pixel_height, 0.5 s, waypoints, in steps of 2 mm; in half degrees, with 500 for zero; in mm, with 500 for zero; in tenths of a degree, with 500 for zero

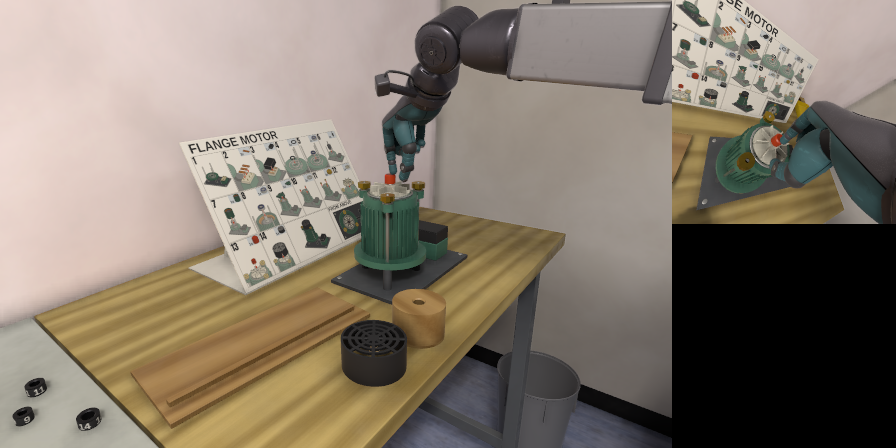R 100 159 723, -1 100 5, -28 -6 96, 10, tips 14 27 122, 15 69 123, 7 36 86, -9 31 79, -18 32 70. Base. Camera 1194, -1 33 94, 100 4 0

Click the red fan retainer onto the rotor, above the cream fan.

R398178510499500500500t500501500i500500500m500500501r500500500l500500501 B500500500
